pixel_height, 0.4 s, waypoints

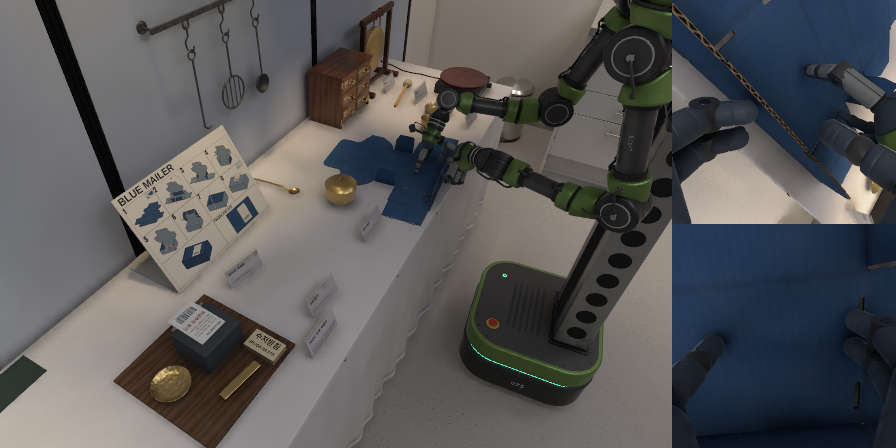R 318 986 1427, -17 98 10, 40 -3 91, 92, tips 0 -56 145, 12 54 147, -12 54 147. L 366 928 1299, -46 76 46, -25 -61 75, 44, tips 0 33 129, 12 -26 128, -12 -32 131. Base. Camera 1006, 1 67 74, 100 -1 0

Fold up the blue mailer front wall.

R420164008499499500501t500497501i500500500m500496502 L427169057500501489502t500500500i500497503m500500500 B500500500
